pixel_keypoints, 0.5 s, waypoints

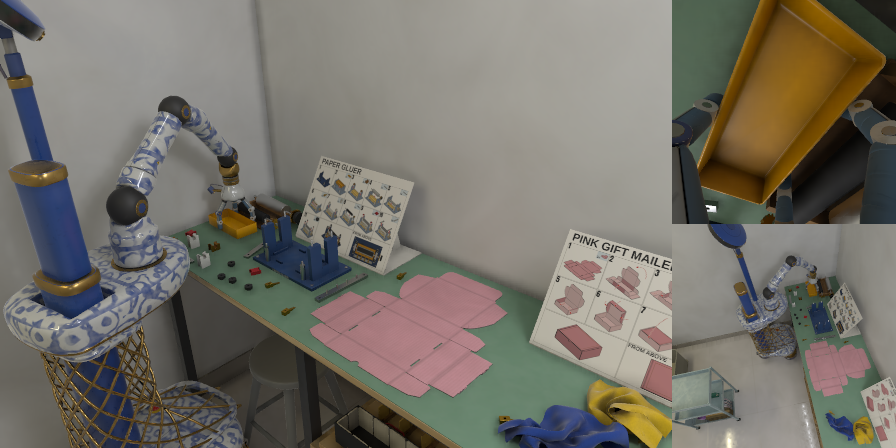R -374 -16 2163, 6 90 42, 74 -32 58, 116, tips 0 -71 146, 54 32 146, -55 32 146. Base. Camera 915, -6 -90 -43

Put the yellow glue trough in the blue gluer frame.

R395437493386489495413475491t500506501i498497500m501496500 B500500500
